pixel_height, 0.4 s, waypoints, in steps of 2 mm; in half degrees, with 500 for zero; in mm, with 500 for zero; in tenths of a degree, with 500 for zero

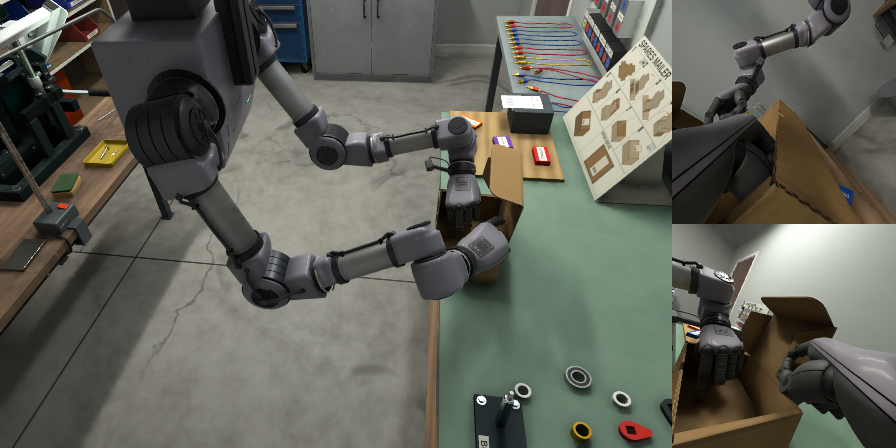R 271 727 713, 33 79 52, 71 -57 41, 0, tips 33 78 94, 26 110 121, 5 40 64, -11 38 59, -27 37 54. L 246 804 838, 7 92 -38, 24 35 90, 0, tips 21 -44 80, 20 -47 125, 5 -44 74, -11 -40 66, -27 -38 60. Base. Camera 1660, -4 67 74, 100 5 0

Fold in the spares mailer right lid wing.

R474251468489485500500t500500500i500499500m500500500r500500500l500500500 L454235422501500500500t500500500i500503499m500500500r500500500l500500500 B500500500
